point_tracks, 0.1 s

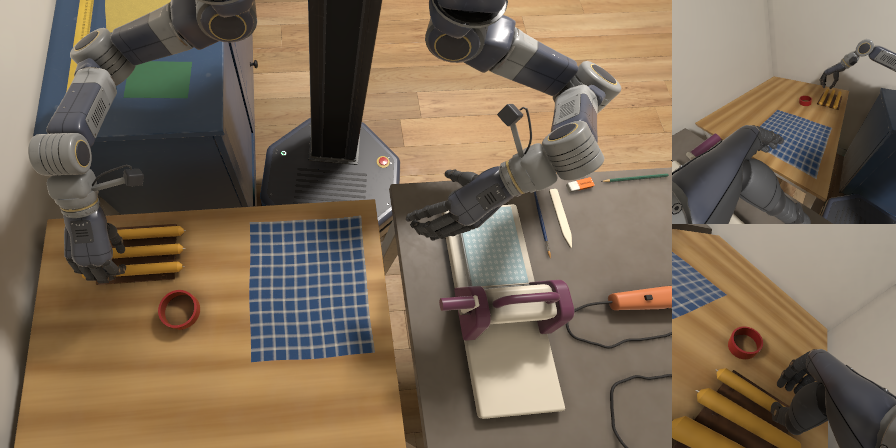R -421 66 863, -4 35 94, 8 94 -34, 23, tips 16 29 123, 21 65 125, 4 68 125, -12 69 122, -27 72 109. L 175 -50 807, -47 -6 88, 63 -72 28, 96, tips 15 12 123, 21 -106 124, 4 -106 125, -13 -107 122, -28 -104 102. Base. Camera 939, 4 -35 -94
0: (88.2, 237.6, 0.751)
1: (118.9, 246.6, 0.871)
2: (117.0, 267.8, 0.856)
3: (0.016, 0.029, 0.123)
4: (0.021, 0.065, 0.125)
5: (0.004, 0.068, 0.125)
6: (-0.012, 0.069, 0.122)
7: (-0.027, 0.072, 0.109)
10: (481.7, 196.2, 0.701)
11: (449.1, 173.5, 0.823)
12: (412.9, 218.7, 0.790)
13: (0.015, 0.012, 0.123)
14: (0.021, -0.106, 0.124)
15: (0.004, -0.106, 0.125)
16: (-0.013, -0.107, 0.122)
17: (-0.028, -0.104, 0.102)
base: (0.000, 0.000, 0.000)

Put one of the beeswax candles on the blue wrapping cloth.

0: (93.8, 244.7, 0.766)
1: (123.1, 252.0, 0.886)
2: (121.5, 273.9, 0.871)
3: (0.015, 0.025, 0.124)
4: (0.021, 0.068, 0.125)
5: (0.004, 0.068, 0.126)
7: (-0.027, 0.071, 0.109)
10: (481.7, 196.0, 0.701)
11: (449.1, 173.4, 0.823)
12: (412.9, 218.6, 0.790)
